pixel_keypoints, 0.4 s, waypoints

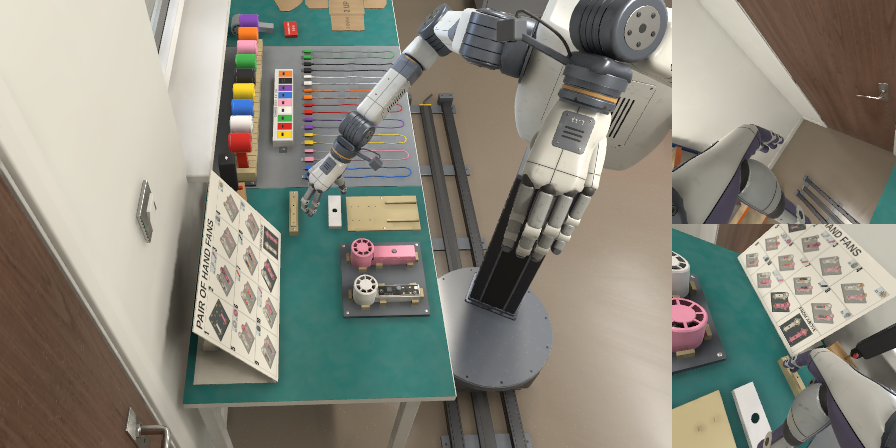R -26 -61 1635, -2 60 80, -79 48 -38, 96, tips 15 -12 123, 23 104 125, 6 105 125, -10 40 66, -21 39 60. L 229 -19 731, -2 60 80, 41 -72 55, 96, tips 15 12 123, 21 -106 124, 4 -106 125, -13 -107 122, -28 -104 102. Base. Camera 1342, 2 -60 -80

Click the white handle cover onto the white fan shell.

R493418502506455496477471507t500519502i500488501m500482500r500500500l500501499 L719369500 B500500500
